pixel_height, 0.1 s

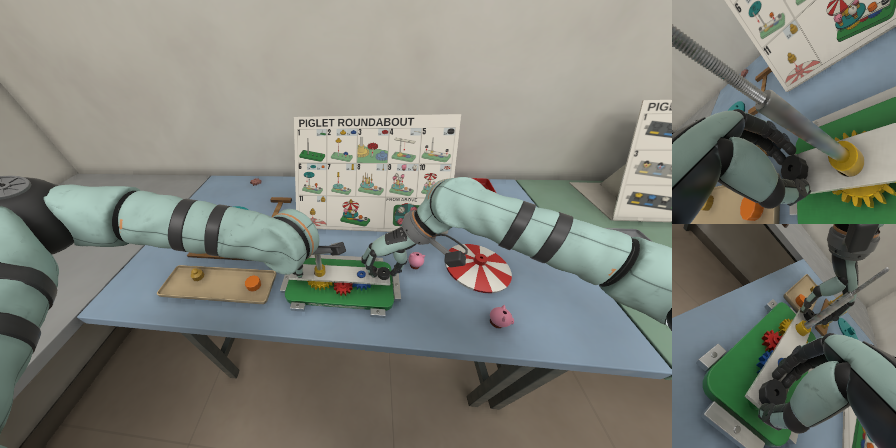R 79 415 309, 0 100 -1, -99 0 13, 27, tips 12 20 104, 20 59 105, 5 59 105. L -108 414 329, 0 100 0, 38 0 -92, 27, tips 13 -19 104, 20 -59 105, 5 -59 105. Base. Head 11 26. Camera 470, -3 67 75, 100 5 0

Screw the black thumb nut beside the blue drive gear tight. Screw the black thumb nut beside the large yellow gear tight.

R383270055500500500495t500503500i500498500m500498500 L295266056500500500494t500497500i500503500m500503500 B500500500
